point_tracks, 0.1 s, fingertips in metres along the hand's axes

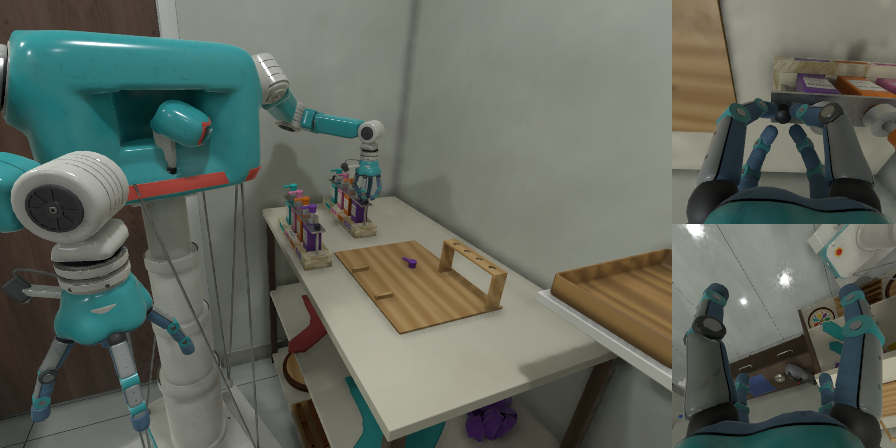R -241 170 409, -4 92 40, 75 -23 61, 126, tips 0 -73 123, 72 0 123, 0 72 123, -72 0 123. L 103 -95 1228, -4 92 40, -94 -17 30, 23, tips 0 17 123, 18 0 123, 0 -19 123, -17 0 123. Base. Camera 542, 4 -92 -40
0: (98.0, 283.0, 0.361)
1: (39.8, 409.2, 0.364)
2: (186.4, 345.3, 0.453)
3 thumb: (0.000, -0.073, 0.123)
4 index: (0.072, 0.000, 0.123)
5 middle: (0.000, 0.072, 0.123)
6 ring: (-0.072, 0.000, 0.123)
10: (368.0, 160.1, 1.180)
11: (359.3, 194.1, 1.235)
12: (371.4, 195.9, 1.222)
13 thumb: (0.000, 0.017, 0.123)
14 index: (0.018, 0.000, 0.123)
15 middle: (0.000, -0.019, 0.123)
16 ring: (-0.017, 0.000, 0.123)
base: (0.000, 0.000, 0.000)

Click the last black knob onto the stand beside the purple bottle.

0: (98.0, 282.9, 0.361)
1: (39.7, 409.1, 0.364)
2: (186.3, 345.2, 0.453)
10: (368.4, 158.4, 1.177)
11: (359.4, 192.5, 1.231)
12: (371.9, 194.4, 1.218)
13 thumb: (0.000, 0.018, 0.123)
14 index: (0.019, 0.000, 0.123)
15 middle: (0.000, -0.020, 0.123)
16 ring: (-0.018, 0.000, 0.123)
